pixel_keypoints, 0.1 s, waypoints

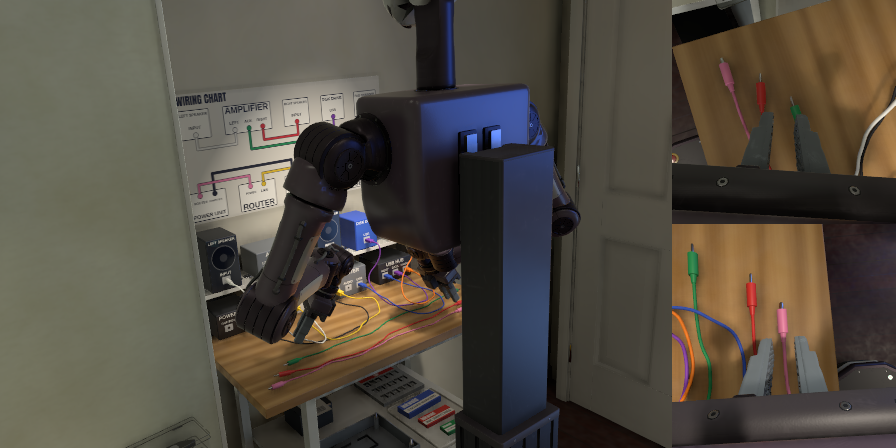R 326 202 1588, 48 72 50, 56 18 -81, 19. L -90 272 1370, -44 88 16, -18 -26 95, 19. Base. Camera 1565, -7 -96 -27

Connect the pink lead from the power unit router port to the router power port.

R598564503610604502620610503 L483614485459676479464687479 B500501500
